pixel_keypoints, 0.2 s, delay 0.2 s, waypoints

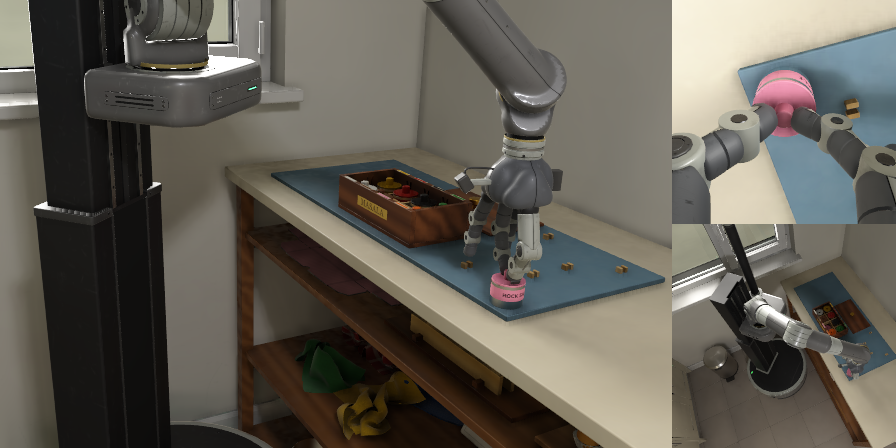R 270 64 1175, -3 95 32, -19 -32 93, 9, tips 0 -17 175, 30 94 176, 0 15 177, -30 95 176. Base. Camera 516, 4 -94 -33

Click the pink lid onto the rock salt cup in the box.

R678426499673541503668534496t500515493i500500500m500475488r500500500 B500500500
